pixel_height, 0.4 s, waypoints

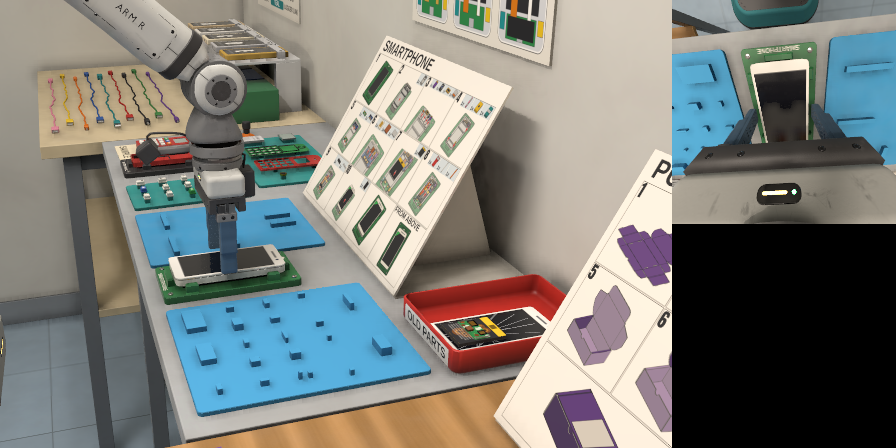R -154 449 1044, 0 100 -1, -31 1 95, 78. Base. Camera 492, 0 37 93, 100 0 0

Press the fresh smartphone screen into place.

R225252040501500499472 B500500500
